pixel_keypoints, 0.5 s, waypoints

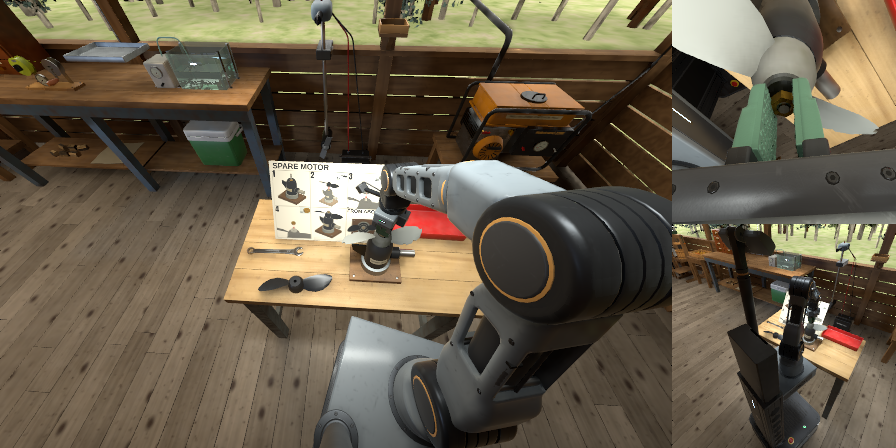R 141 13 644, 0 59 81, 56 -67 49, 17. Base. Head 17 53. Camera 752, 0 -60 -80

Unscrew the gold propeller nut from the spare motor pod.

R556463501549511502546500499 B500500500 E499500
